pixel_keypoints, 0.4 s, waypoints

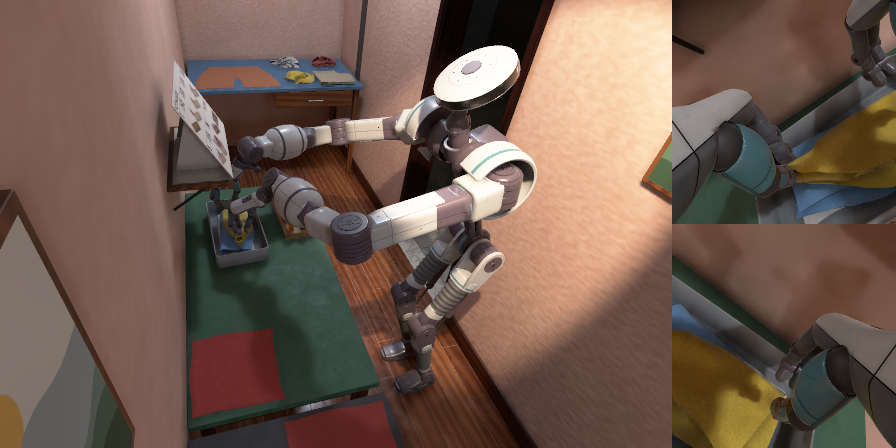R -456 -88 1693, -8 79 61, -91 20 -37, 22, tips 21 36 153, 30 79 154, 6 79 154. L -362 16 1546, -18 79 59, 95 -2 31, 0, tips 21 -44 154, 32 -64 155, 7 -64 154. Base. Camera 1110, 7 -78 -62

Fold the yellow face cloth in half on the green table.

R389431500t500500500i500500500m500501500 L412469504413507504408508504t504467487i496523490m500509495 B500500500
